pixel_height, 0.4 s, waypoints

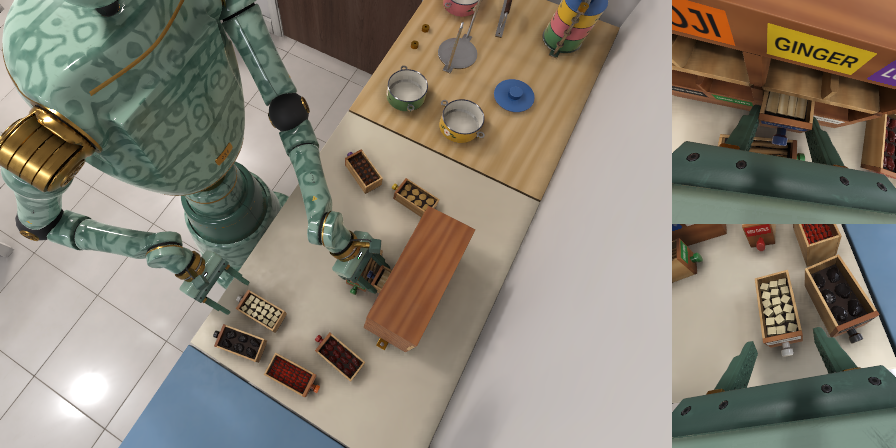R -275 1026 205, 58 75 -33, -50 0 -87, 73. L 78 1004 244, 58 74 -34, -51 0 -86, 56. Base. Camera 1090, -2 93 36, 100 2 0

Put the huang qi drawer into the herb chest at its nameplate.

R233294064500500500500 L379277086500500500512 B500500500
